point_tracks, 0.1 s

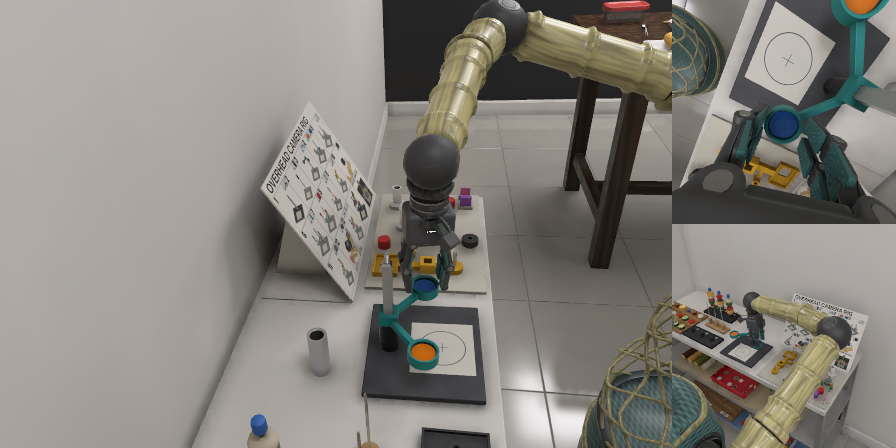R 159 93 996, 5 82 57, -100 7 -2, 50. Camera 1529, -8 -83 -55
0: (427.0, 219.6, 0.928)
1: (443.2, 273.2, 0.997)
2: (404.3, 276.1, 0.996)

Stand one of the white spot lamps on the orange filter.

0: (427.0, 208.3, 0.923)
1: (439.3, 263.2, 0.992)
2: (408.1, 265.8, 0.990)
